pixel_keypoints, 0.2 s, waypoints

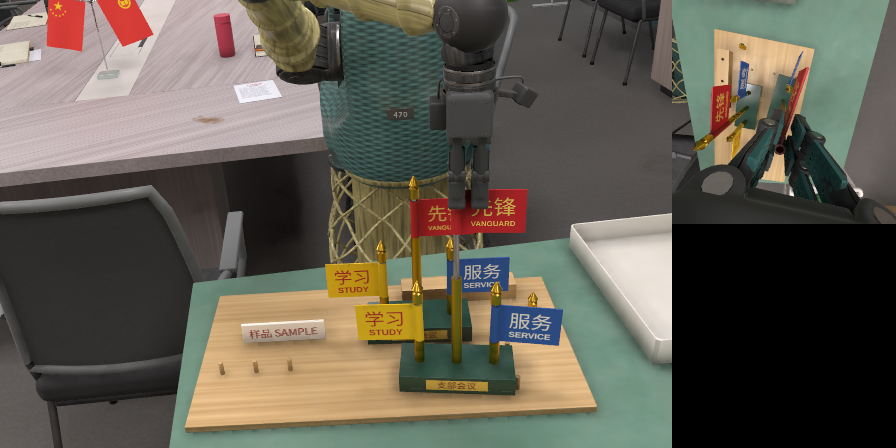R 175 -43 954, 8 87 48, -13 48 -87, 13. Base. Camera 765, -8 -87 -48

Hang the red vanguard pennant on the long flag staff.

R631325501630449495630458507 B500500500
